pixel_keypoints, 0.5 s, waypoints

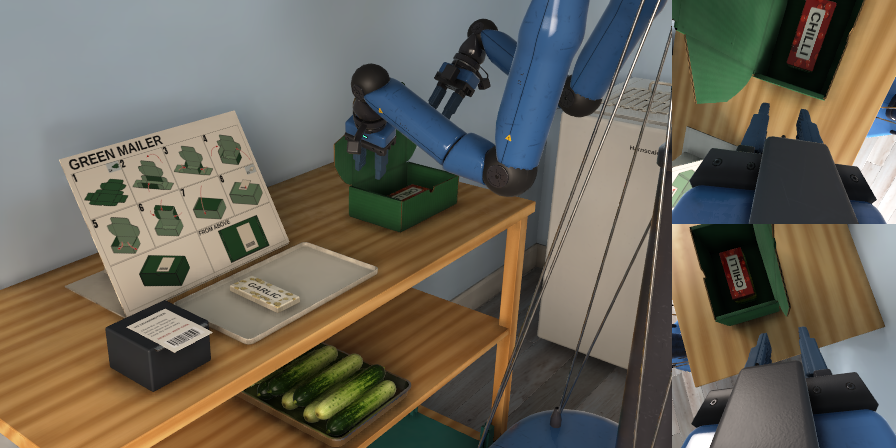R 250 -271 2049, -49 87 3, -66 -40 64, 40. L 73 -120 1762, 3 67 74, 83 40 -39, 40. Base. Camera 731, 0 -92 -39

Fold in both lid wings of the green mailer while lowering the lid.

R614267504602336502582326499 L474337499501398501480384505 B500500500
